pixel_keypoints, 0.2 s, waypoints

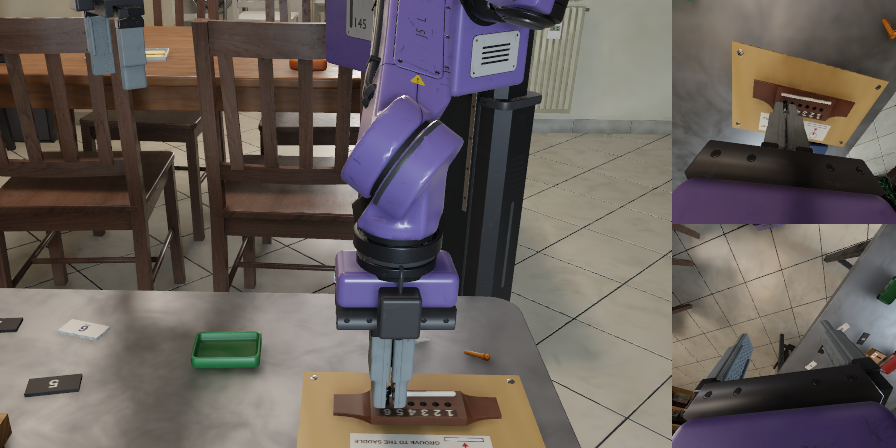R -278 -195 891, -1 91 41, 61 33 -72, 94. L 46 142 607, -2 91 40, 100 0 3, 6. Camera 427, 1 -91 -40

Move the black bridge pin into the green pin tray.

R271132501267260501300282501 L559528489563715489540716490
